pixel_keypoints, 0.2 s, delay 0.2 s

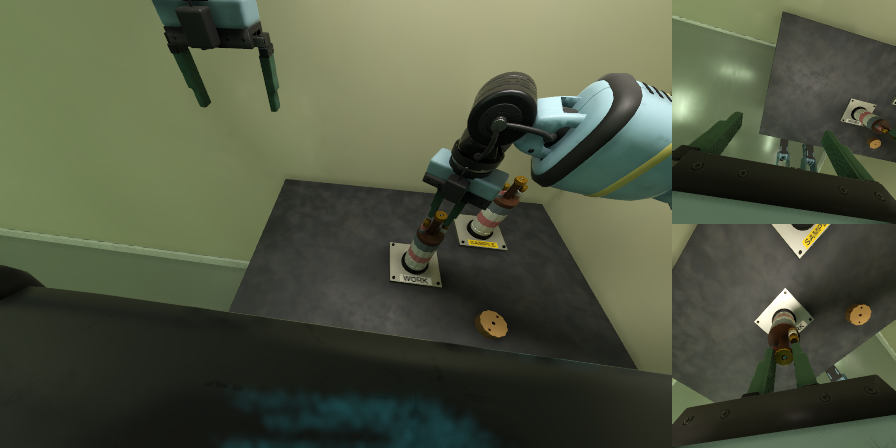R 212 -18 451, 0 62 79, 76 51 -40, 23. L -158 -201 362, 0 62 79, 99 10 -8, 110. Base. Camera 555, 0 -62 -79

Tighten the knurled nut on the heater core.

R630414502599482493607490511 L368157500 B500500500
